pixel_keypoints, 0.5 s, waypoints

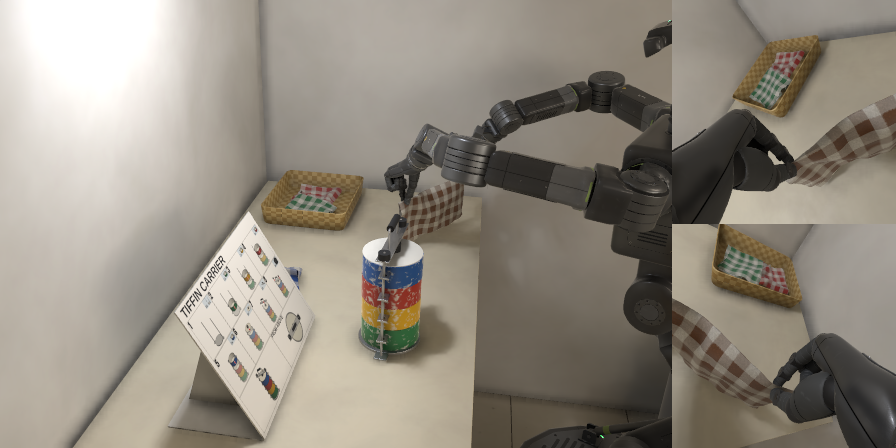R 357 -133 2050, -4 91 40, -74 -30 61, 0, tips 18 39 123, 20 53 125, 7 45 63, -10 43 56, -22 42 51. L 184 -67 1916, 4 88 47, 66 33 -67, 0, tips 15 -41 125, 17 -54 126, 7 -45 62, -10 -43 56, -22 -42 51. Base. Camera 954, 0 -90 -44

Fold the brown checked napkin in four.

R642374484639437484634434485t499518493i500483492r500500500l501499501 L577404488579469488574465489t502475490i504525489m500500500r500500500l500500500 B500499500
